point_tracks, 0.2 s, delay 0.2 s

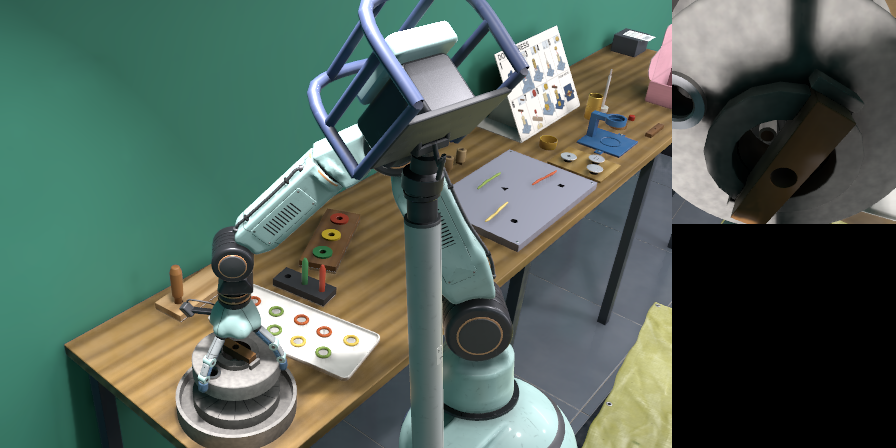R -189 261 1476, -4 83 55, 59 -43 68, 142, tips 0 -90 141, 77 45 141, -76 44 142. Base. Camera 1140, 4 -84 -54
0: (234.2, 311.2, 1.410)
1: (206.1, 383.5, 1.421)
2: (263.9, 337.1, 1.532)
3: (0.000, -0.090, 0.141)
4: (0.077, 0.045, 0.141)
5: (-0.076, 0.044, 0.142)
base: (0.000, 0.000, 0.000)

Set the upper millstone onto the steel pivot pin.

0: (234.3, 317.1, 1.405)
1: (205.6, 389.5, 1.416)
2: (263.5, 342.7, 1.527)
3: (0.000, -0.057, 0.149)
4: (0.031, 0.018, 0.149)
5: (-0.031, 0.018, 0.149)
